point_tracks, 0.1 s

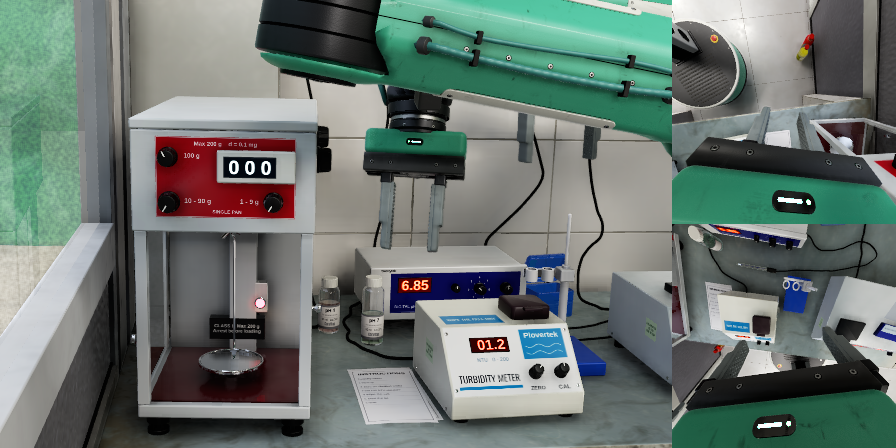R 325 -105 1324, -2 98 21, 89 -8 45, 110. L 82 18 1011, -8 99 -9, -98 -6 16, 41. Camera 498, 2 -98 -21
0: (563.4, 68.1, 1.299)
1: (522.0, 153.2, 1.295)
2: (591.2, 149.6, 1.353)
10: (416.2, 132.9, 1.022)
11: (381.7, 237.0, 1.016)
12: (435.8, 240.6, 1.006)

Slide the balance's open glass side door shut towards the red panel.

0: (564.0, 68.2, 1.300)
1: (522.5, 153.2, 1.295)
2: (591.7, 149.7, 1.354)
10: (432.4, 163.1, 1.075)
11: (391.3, 258.8, 1.066)
12: (440.8, 265.0, 1.043)
